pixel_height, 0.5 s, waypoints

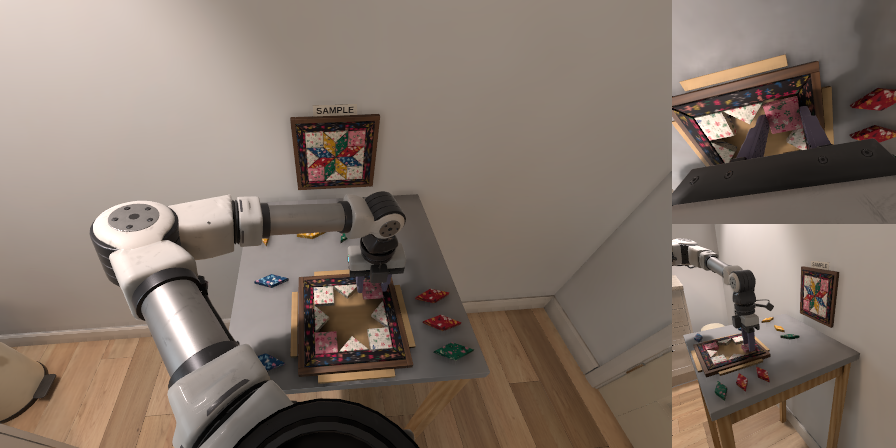R 82 601 390, 0 100 0, 100 0 8, 44. Base. Head -4 46. Camera 643, 0 72 70, 100 0 0

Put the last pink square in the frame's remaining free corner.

R372287032500500500495 B500500500
